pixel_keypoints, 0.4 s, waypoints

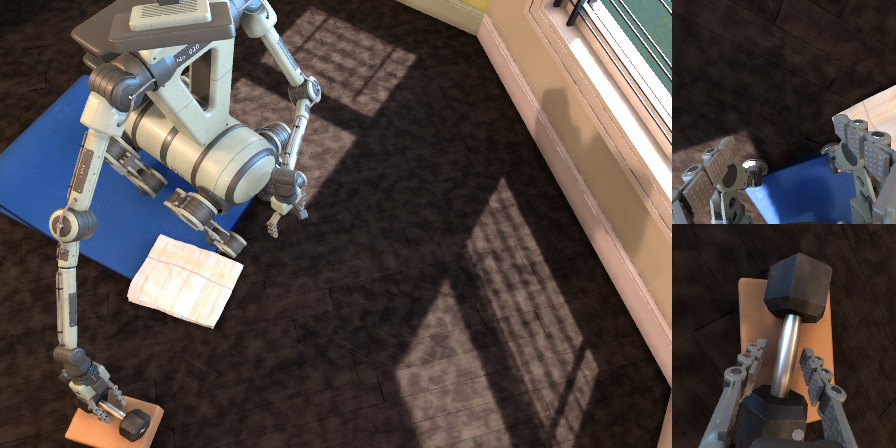R -632 524 1537, 20 77 60, -47 62 -63, 46. L -153 -8 1714, -4 50 87, -61 68 -42, 116. Camera 1728, 4 -50 -87

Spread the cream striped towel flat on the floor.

R251718473280743474263773473 L450464500
